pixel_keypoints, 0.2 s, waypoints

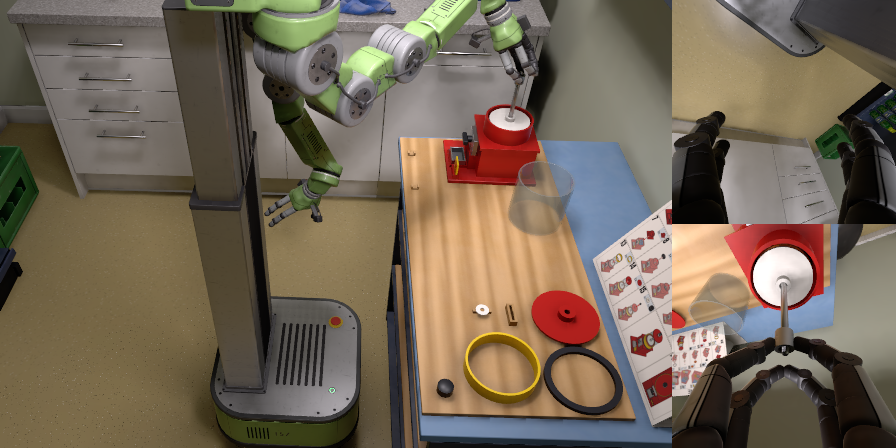R 457 -361 1509, 54 72 45, 32 -66 68, 15, tips 18 -15 146, 18 16 146, -18 5 146, -18 -6 146. L -136 -30 1927, -44 44 79, -82 17 -55, 126, tips 18 74 147, 18 -74 147, -18 -74 147, -18 74 147. Base. Camera 1939, 1 -71 -70

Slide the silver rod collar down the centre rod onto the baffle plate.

R665233519685298521685291515t500511496i500484493m500484492r500516492 L470456500434490500475478500
